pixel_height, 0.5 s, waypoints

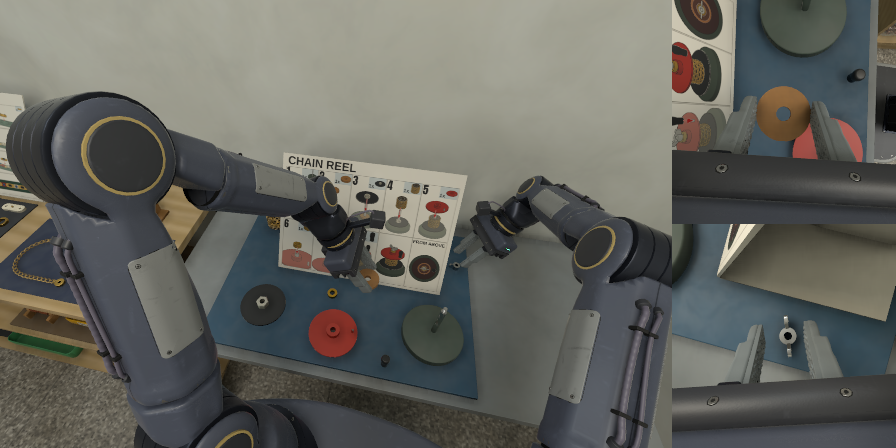R 322 660 476, -49 87 -7, -14 0 99, 34. L 65 567 358, 48 87 -12, -25 0 -97, 46. Base. Camera 728, 0 75 66, 100 0 0

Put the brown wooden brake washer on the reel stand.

R462255068 L449303167500535499490 B500500500
